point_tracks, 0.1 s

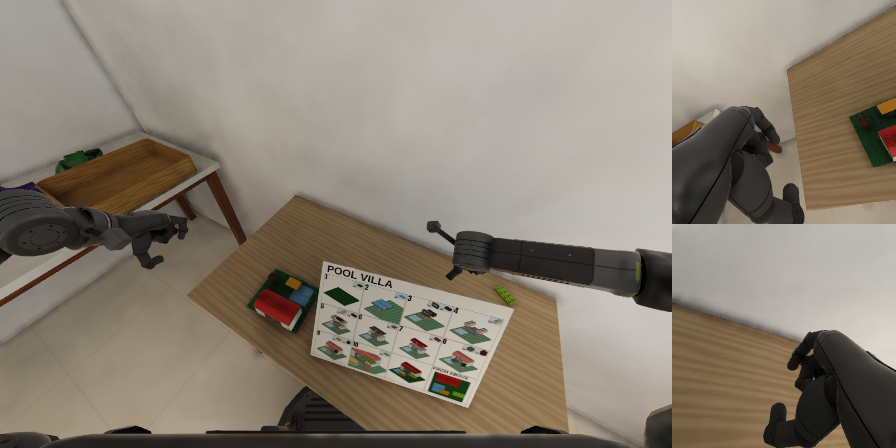R 353 135 650, -1 68 73, 80 -43 41, 26, tips 16 19 106, 17 76 107, 6 43 74, -10 40 66, -22 39 59. L -373 59 512, 0 68 73, -26 71 -66, 32, tips 15 -15 108, 16 -80 109, 7 -44 74, -10 -40 66, -22 -39 59. Base. Head 0 47. Camera 728, 0 -68 -73
0: (475.8, 244.0, 0.563)
1: (452.0, 273.5, 0.641)
2: (461.2, 265.3, 0.660)
3: (0.016, 0.019, 0.106)
4: (0.017, 0.076, 0.107)
5: (0.006, 0.043, 0.074)
6: (-0.010, 0.040, 0.066)
7: (-0.022, 0.039, 0.059)
10: (137.9, 211.3, 0.424)
11: (163.1, 258.3, 0.494)
12: (179.9, 240.3, 0.529)
13: (0.015, -0.015, 0.108)
14: (0.016, -0.080, 0.109)
15: (0.007, -0.044, 0.074)
16: (-0.010, -0.040, 0.066)
17: (-0.022, -0.039, 0.059)
base: (0.000, 0.000, 0.000)
head: (0.000, 0.820)

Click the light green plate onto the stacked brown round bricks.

0: (492.1, 249.2, 0.577)
1: (466.3, 276.9, 0.657)
2: (475.8, 269.6, 0.674)
3: (0.016, 0.018, 0.106)
5: (0.006, 0.043, 0.075)
6: (-0.010, 0.040, 0.067)
7: (-0.021, 0.039, 0.060)
10: (138.0, 211.2, 0.423)
11: (163.2, 258.3, 0.494)
12: (180.0, 240.3, 0.529)
17: (-0.021, -0.039, 0.059)
